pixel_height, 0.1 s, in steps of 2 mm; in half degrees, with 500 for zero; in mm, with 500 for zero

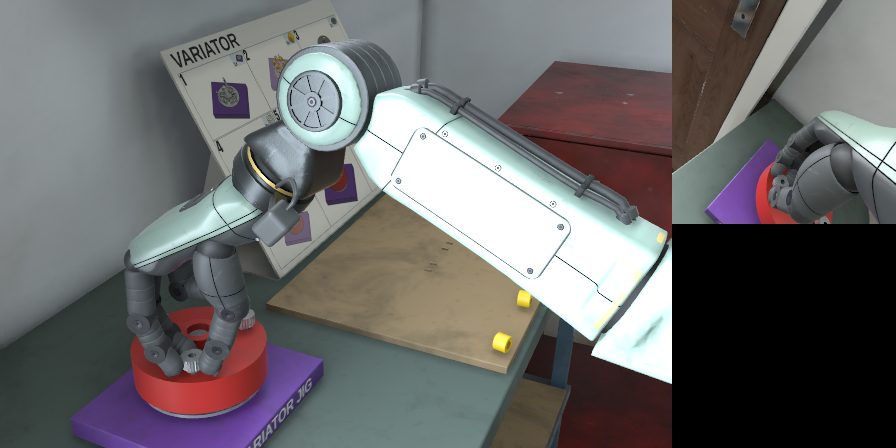R -120 385 552, 0 100 0, -95 0 31, 10, tips 20 42 148, 31 71 149, 8 71 149, -13 49 75. Camera 1278, 0 43 90, 100 0 0

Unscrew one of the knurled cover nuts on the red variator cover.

R192350447500467500490t502515495i499493498m500492497r500500497
